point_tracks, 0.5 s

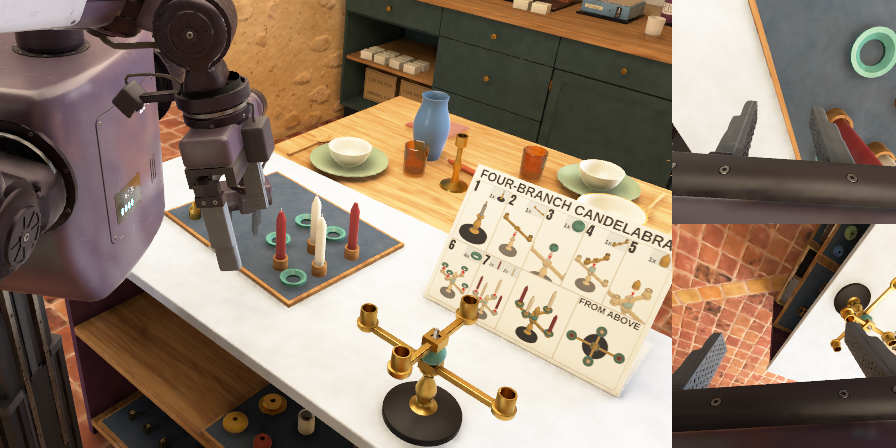R -95 2 695, 13 86 49, 13 -51 85, 110. L -199 14 1417, -10 79 61, 92 -16 37, 48. Base. Camera 866, 6 -85 -52
0: (217.5, 116.7, 0.636)
1: (226.4, 260.1, 0.640)
2: (257.4, 195.4, 0.751)
10: (241.9, 183.0, 1.344)
11: (256.2, 227.1, 1.430)
12: (225.1, 232.4, 1.405)
base: (0.000, 0.000, 0.000)

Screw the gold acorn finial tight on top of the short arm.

0: (218.1, 116.9, 0.636)
1: (226.9, 260.3, 0.640)
2: (257.8, 195.6, 0.751)
10: (217.5, 155.9, 1.438)
11: (230.4, 198.7, 1.525)
12: (204.9, 207.7, 1.484)
